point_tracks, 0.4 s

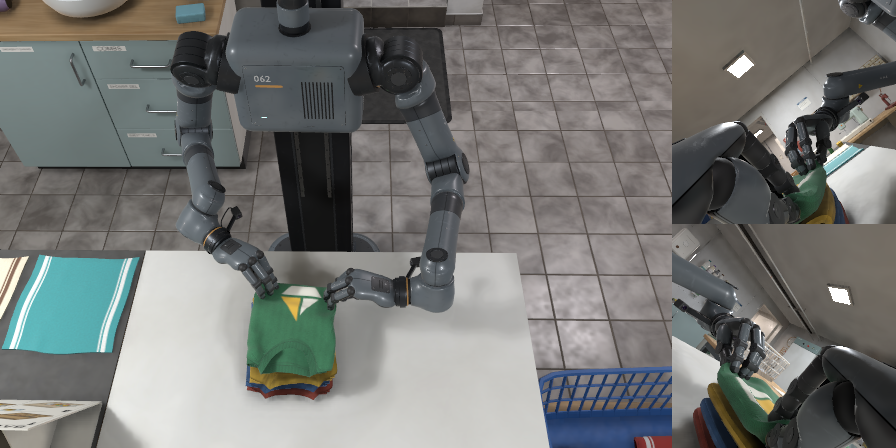R -143 133 1398, 54 80 27, 50 -5 -86, 2, tips 16 34 124, 24 50 125, 6 53 126, -13 49 121. L -6 152 1381, -74 39 54, 67 47 58, 0, tips 16 -36 124, 24 -53 126, 6 -53 125, -13 -48 121. Base. Camera 1284, -3 -60 -80
0: (237.1, 240.6, 1.366)
1: (267.3, 284.1, 1.408)
2: (271.4, 284.4, 1.389)
3: (0.016, 0.034, 0.124)
4: (0.024, 0.050, 0.125)
5: (0.006, 0.053, 0.126)
6: (-0.013, 0.049, 0.121)
10: (375.5, 274.4, 1.316)
11: (335.2, 295.6, 1.387)
12: (328.9, 291.9, 1.376)
13: (0.016, -0.036, 0.124)
14: (0.024, -0.053, 0.126)
15: (0.006, -0.053, 0.125)
16: (-0.013, -0.048, 0.121)
base: (0.000, 0.000, 0.000)

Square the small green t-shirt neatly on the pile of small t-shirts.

0: (234.3, 240.4, 1.362)
1: (264.8, 284.0, 1.403)
2: (268.5, 284.3, 1.386)
3: (0.023, 0.075, 0.104)
4: (0.022, 0.026, 0.112)
5: (0.006, 0.038, 0.118)
6: (-0.013, 0.047, 0.121)
10: (373.6, 272.9, 1.315)
11: (333.3, 294.3, 1.386)
12: (327.0, 290.5, 1.374)
13: (0.022, -0.075, 0.102)
14: (0.022, -0.027, 0.113)
15: (0.006, -0.039, 0.118)
